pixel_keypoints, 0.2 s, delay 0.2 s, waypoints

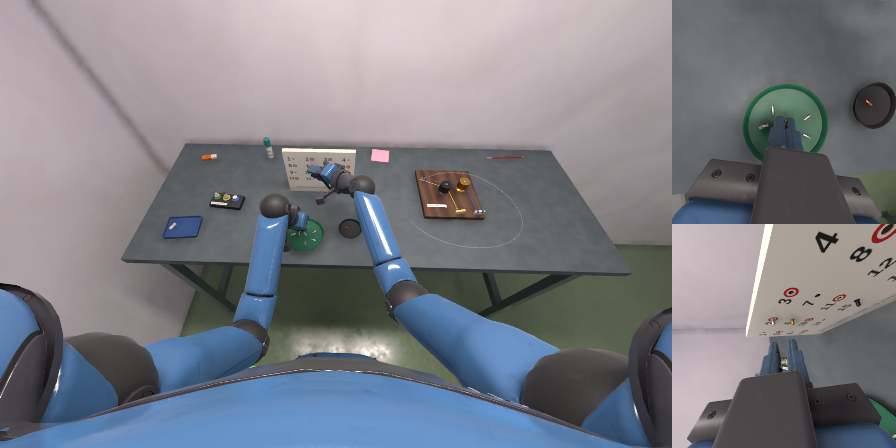R -76 -177 833, -66 -35 66, 47 50 73, 14. L -122 12 846, 14 24 96, 97 14 -18, 4. Camera 759, 0 -55 -83

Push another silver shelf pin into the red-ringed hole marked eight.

R514470483487449485492458486 L457447524476466513472467513
